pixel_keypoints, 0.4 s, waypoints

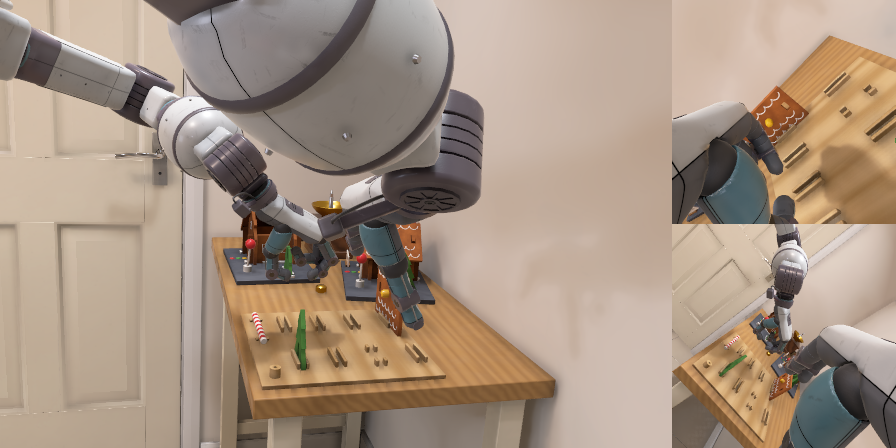R 57 60 748, 17 78 60, -35 -53 78, 119, tips 21 -14 152, 30 130 154, 6 130 155. L -70 103 1197, -7 90 44, -97 3 -23, 15, tips 24 -34 133, 26 -83 135, 9 -54 93. Base. Camera 480, 6 -97 -22

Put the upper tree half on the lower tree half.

R534451500574631500525525500t500500500i500500500m500500500 L469519381458614387475612387t500498500i500504499m499500500 B500500500
